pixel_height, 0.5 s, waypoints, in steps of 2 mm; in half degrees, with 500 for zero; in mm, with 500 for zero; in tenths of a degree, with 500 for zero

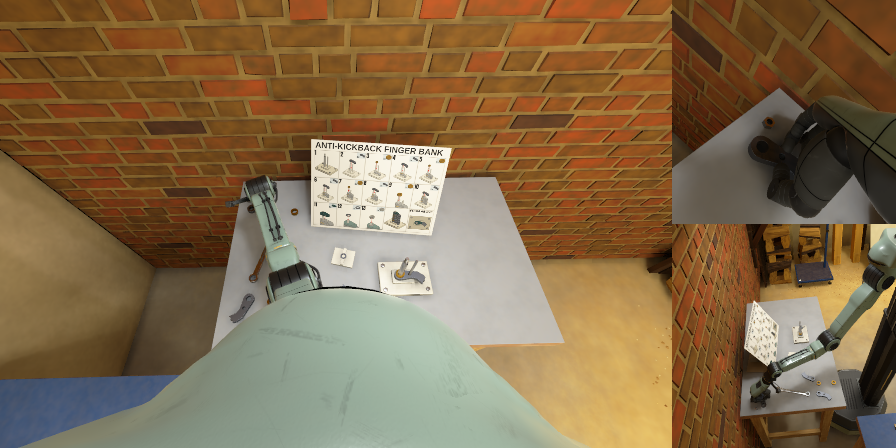R -271 870 621, -5 100 -5, -21 4 98, 7, tips 23 36 129, 25 71 131, 8 53 79, -13 49 71. Base. Camera 1709, 0 85 53, 100 0 0

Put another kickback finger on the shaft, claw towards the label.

R270203447500503500493t501513494i502484491m500501496r500502496
